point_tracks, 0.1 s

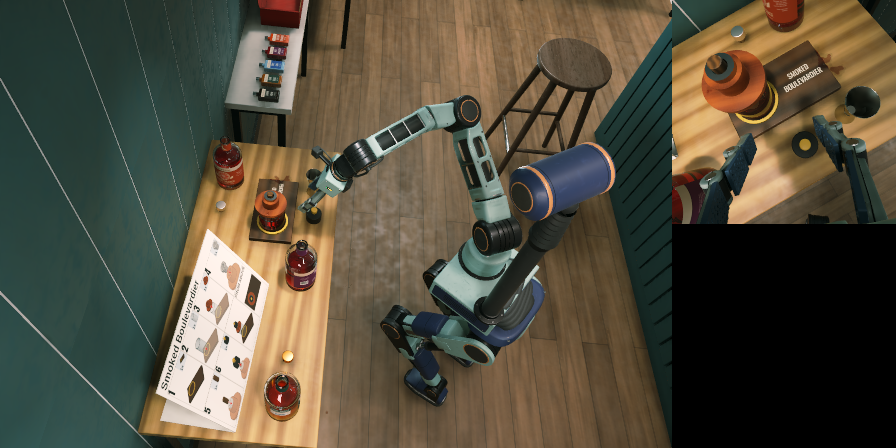R -78 -82 1643, -50 33 80, 34 -78 53, 76. Base. Camera 2330, 7 -54 -84
0: (328.3, 179.4, 1.546)
1: (302.4, 207.7, 1.618)
2: (314.2, 183.2, 1.668)
base: (0.000, 0.000, 0.000)

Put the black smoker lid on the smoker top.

0: (340.1, 186.7, 1.581)
1: (313.3, 213.1, 1.652)
2: (325.3, 189.2, 1.703)
